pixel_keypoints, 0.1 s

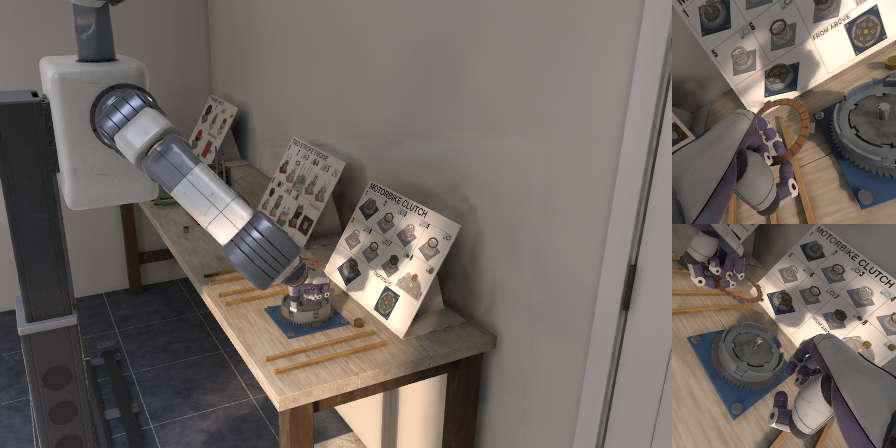R -72 188 1518, -2 84 54, 54 -45 71, 12, tips 17 28 106, 17 67 108, 6 43 74, -10 40 66, -22 40 59. L -149 131 1728, 7 97 24, -86 18 -48, 4, tips 18 -33 106, 18 -60 108, 7 -43 67, -10 -40 59, -21 -40 54. Base. Camera 1570, 1 -94 -35

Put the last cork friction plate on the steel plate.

R477565466475632469480624466t500500500i500499500m500500500l501500500 L440508482441575484447573481t500498498i501504498m500500498r500499499l500500499 B500500500
